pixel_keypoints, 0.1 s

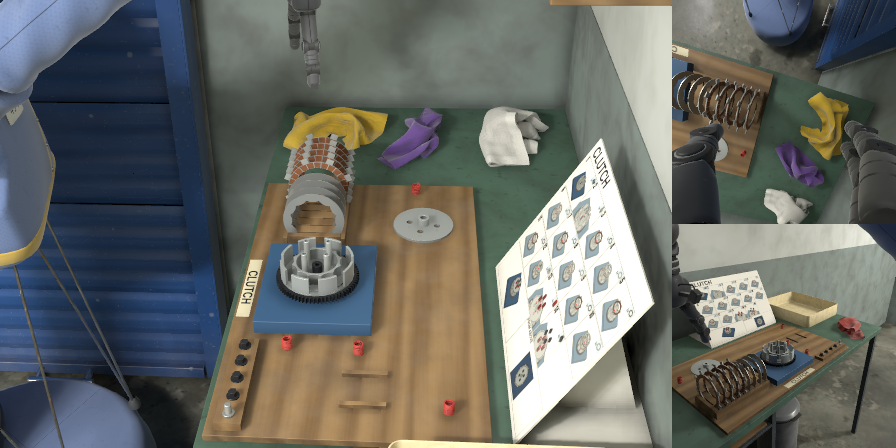R -55 -320 1826, 3 83 56, -15 -55 82, 152, tips 0 -92 177, 15 90 178, -15 90 178. Base. Camera 1805, -3 -83 -56

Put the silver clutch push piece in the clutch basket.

R468163499t500501500i500499500m500499500
